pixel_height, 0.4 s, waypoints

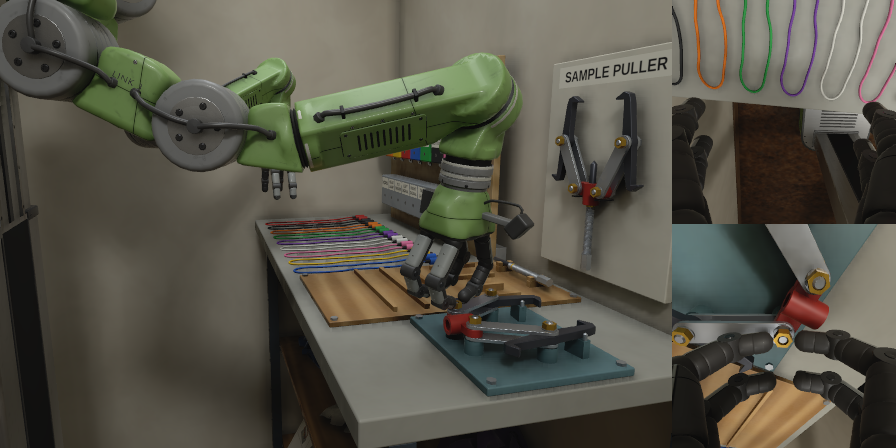R 134 214 617, -11 99 11, -72 0 -69, 15, tips 18 -15 131, 18 16 131, -18 15 130, -18 -15 130. L -137 140 1200, 0 100 0, 31 0 -95, 126, tips 18 74 147, 18 -74 147, -18 -74 147, -18 74 147. Base. Camera 259, 0 18 98, 100 1 0

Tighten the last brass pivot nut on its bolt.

R441304044500386500499t500499500i500500500m500499500r500500500 L277189119 B500500500
